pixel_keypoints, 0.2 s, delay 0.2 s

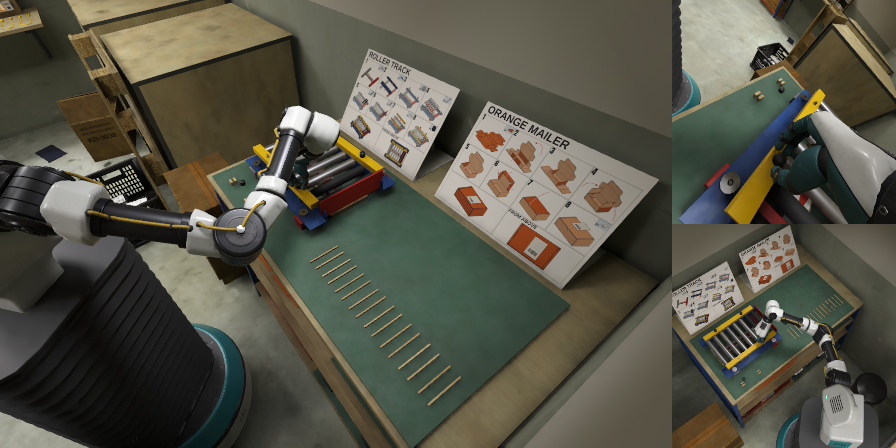R -107 -115 1002, 7 69 72, -76 -43 48, 22, tips 14 28 124, 24 65 125, 6 65 125, -10 40 61, -22 40 54. Base. Camera 757, -6 -68 -73

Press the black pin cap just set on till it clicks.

R454382493465438496458432492t501501500i500500500m500499500r500500503l501499505 B500500500
